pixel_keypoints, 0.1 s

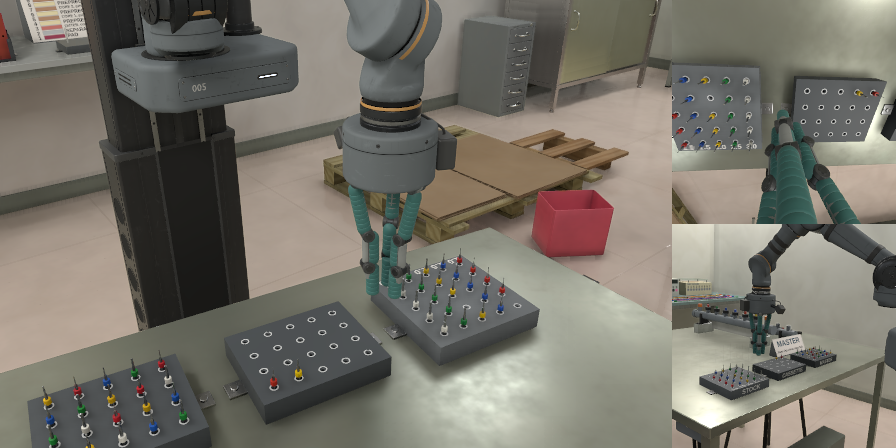R 59 70 710, 1 89 46, -29 45 -85, 15. Camera 484, -1 -89 -46

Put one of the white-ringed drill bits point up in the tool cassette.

R575439538573560535567582536
